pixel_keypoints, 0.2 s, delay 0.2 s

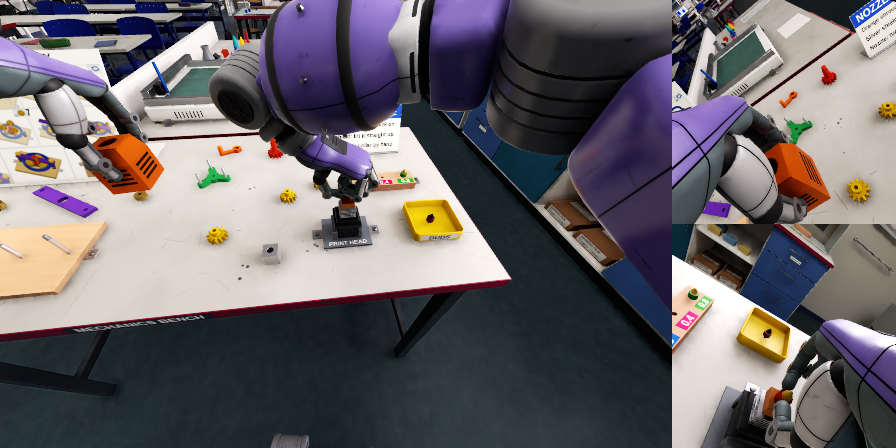R 22 -44 415, 9 66 74, 99 -3 -10, 6, tips 18 31 106, 19 61 108, 6 44 64, -10 42 56. L -281 -86 304, 0 66 75, 12 74 -66, 45, tips 15 -19 125, 24 -78 126, 6 -78 125, -10 -44 55. Camera 378, 0 -66 -75

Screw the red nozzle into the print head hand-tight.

R511370484506467483519453517t500497500i500504499m500500505r500499504 L198232499277418517295385484t502481496i499510499m500508498r500500500
